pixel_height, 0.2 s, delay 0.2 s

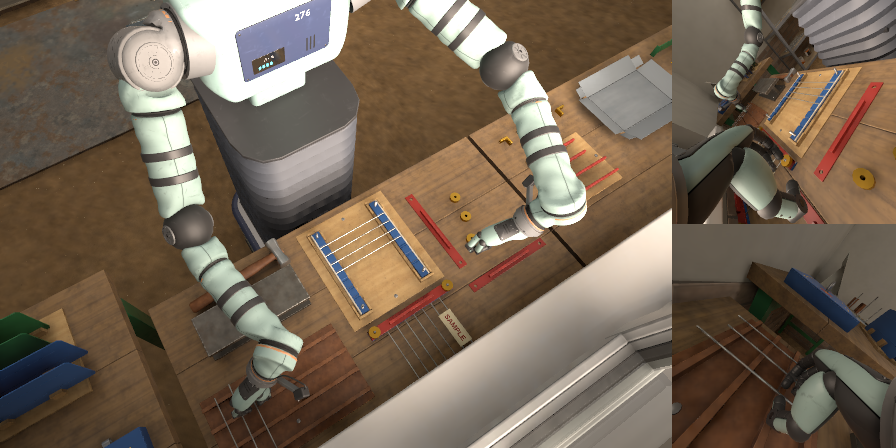R -167 994 56, 8 99 -15, -86 0 -51, 5, tips 14 27 90, 15 52 91, 5 36 63. L 320 903 372, 0 100 0, 94 0 33, 19, tips 14 -17 91, 14 -61 92, 5 -36 62. Base. Camera 1001, 0 90 43, 100 0 0

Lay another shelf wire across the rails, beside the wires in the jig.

R255405005500500500495t500504501i500496501m500500500 L482246097500500500499t500501500i500500500m500500500 B500500500
